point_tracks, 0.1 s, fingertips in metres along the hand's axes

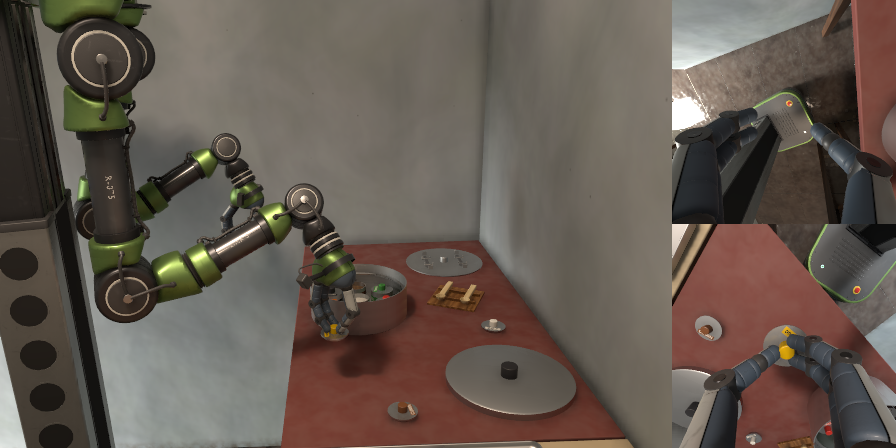R -1 193 1105, 3 96 29, -76 -17 63, 6, tips 0 -12 144, 12 12 146, -12 11 146. L -242 35 1516, -13 92 37, 93 24 -28, 58, tips 0 38 145, 12 -37 147, -12 -37 147. Base. Camera 1448, -3 -95 -30
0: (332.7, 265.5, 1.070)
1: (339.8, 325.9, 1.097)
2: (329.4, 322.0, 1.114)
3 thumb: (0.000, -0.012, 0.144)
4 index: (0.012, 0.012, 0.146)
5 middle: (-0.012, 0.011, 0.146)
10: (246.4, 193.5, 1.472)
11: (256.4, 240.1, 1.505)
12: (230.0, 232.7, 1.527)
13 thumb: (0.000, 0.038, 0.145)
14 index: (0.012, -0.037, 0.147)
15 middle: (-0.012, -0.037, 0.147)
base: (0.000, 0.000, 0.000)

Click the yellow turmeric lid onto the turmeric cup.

0: (342.7, 252.4, 1.138)
1: (348.6, 308.7, 1.169)
2: (340.3, 306.6, 1.180)
3 thumb: (0.000, 0.001, 0.139)
4 index: (0.012, 0.002, 0.142)
5 middle: (-0.012, 0.002, 0.142)
10: (246.4, 193.5, 1.472)
11: (256.5, 240.1, 1.505)
12: (229.9, 232.7, 1.527)
13 thumb: (0.000, 0.039, 0.145)
